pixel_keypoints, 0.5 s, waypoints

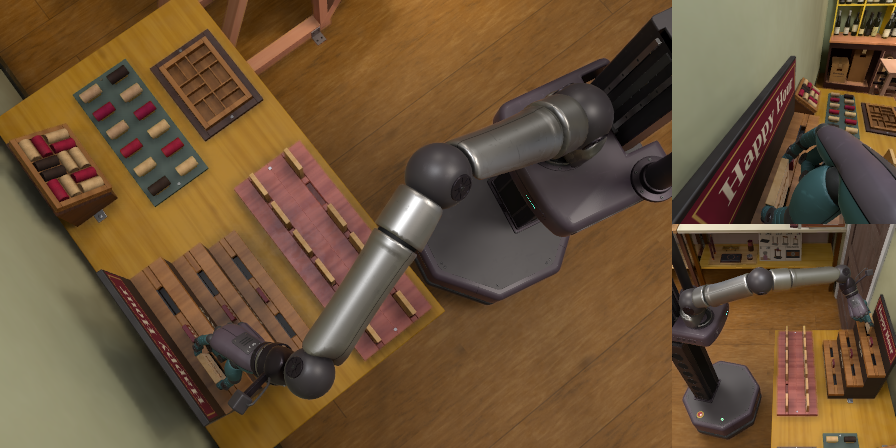R -216 246 1152, -48 52 71, -61 -78 16, 35, tips 15 12 124, 15 80 125, 6 45 63, -10 43 56, -22 41 51. Base. Camera 1465, 0 -20 -98

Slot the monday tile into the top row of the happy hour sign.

R402670520383724520370697518t501519497i502482497m500500500r500499500l501499501
